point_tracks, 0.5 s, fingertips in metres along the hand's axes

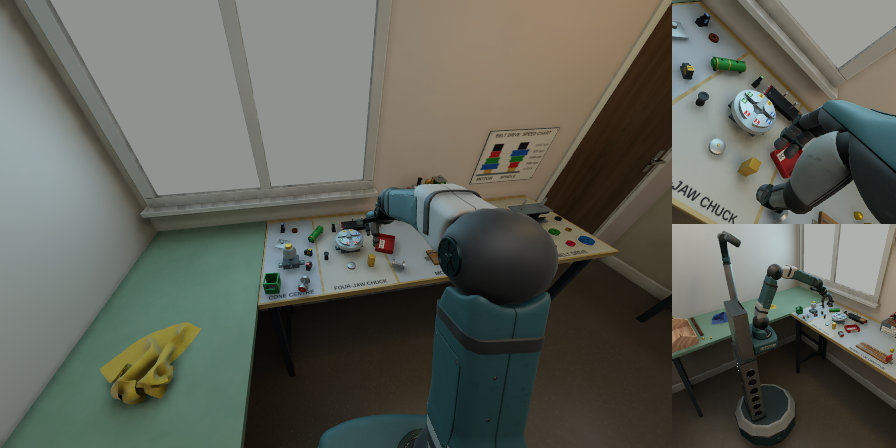R 130 48 790, 5 82 58, -11 -57 81, 44, tips 15 17 124, 24 77 125, 6 77 125. Base. Camera 744, 0 -80 -60
0: (373.6, 207.4, 0.721)
1: (374.1, 242.4, 0.764)
2: (369.7, 231.1, 0.816)
3 thumb: (0.015, 0.017, 0.124)
4 index: (0.024, 0.077, 0.125)
5 middle: (0.006, 0.077, 0.125)
base: (0.000, 0.000, 0.000)

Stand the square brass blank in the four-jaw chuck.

0: (373.6, 217.4, 0.790)
1: (375.7, 248.5, 0.835)
2: (371.0, 237.6, 0.887)
5 middle: (0.007, 0.077, 0.125)
